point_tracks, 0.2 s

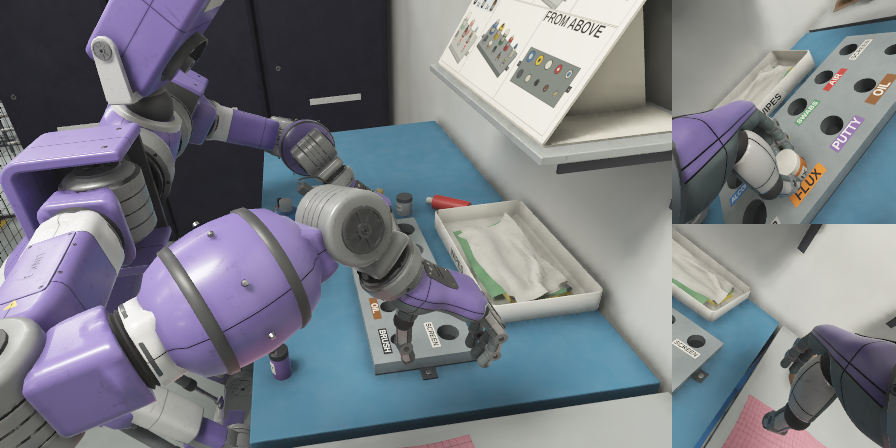R 122 143 552, 8 85 52, 98 -15 9, 63, tips 15 8 124, 21 86 125, 4 85 125, -12 86 122. L 75 43 969, 10 85 52, -97 -4 26, 28, tips 16 -23 124, 25 -66 125, 6 -66 125, -10 -43 56. Base. Camera 597, -8 -85 -52
0: (444.8, 262.7, 0.490)
1: (405.8, 352.9, 0.549)
2: (474.9, 340.7, 0.556)
3: (0.015, 0.008, 0.124)
4: (0.021, 0.086, 0.125)
5: (0.004, 0.085, 0.125)
6: (-0.012, 0.086, 0.122)
10: (368.2, 191.9, 0.906)
11: (360.3, 243.6, 0.975)
12: (383.8, 244.9, 0.962)
13: (0.016, -0.023, 0.124)
14: (0.025, -0.066, 0.125)
15: (0.006, -0.066, 0.125)
16: (-0.010, -0.043, 0.056)
base: (0.000, 0.000, 0.000)

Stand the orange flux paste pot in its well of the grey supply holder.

0: (444.9, 262.8, 0.490)
1: (405.9, 353.0, 0.549)
2: (475.0, 340.8, 0.556)
5: (0.004, 0.086, 0.125)
10: (368.2, 191.9, 0.906)
11: (359.3, 243.5, 0.975)
12: (384.8, 245.0, 0.962)
13: (0.015, -0.020, 0.124)
14: (0.025, -0.069, 0.125)
15: (0.006, -0.068, 0.125)
16: (-0.010, -0.042, 0.056)
